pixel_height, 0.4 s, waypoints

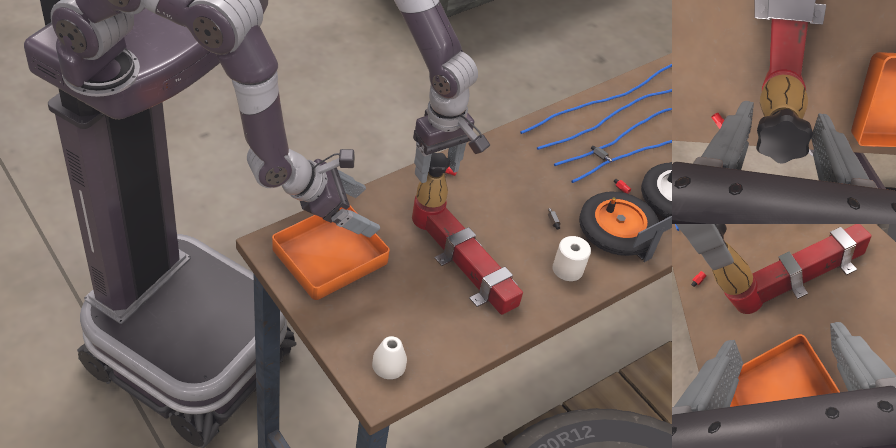R 107 1319 1200, 73 66 18, 24 0 -97, 86. L 247 1319 1308, 0 100 0, -90 0 -44, 58. Base. Camera 1461, 3 75 66, 100 -5 0

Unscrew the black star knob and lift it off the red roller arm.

R362208142 L436167142500589501500 B500500500
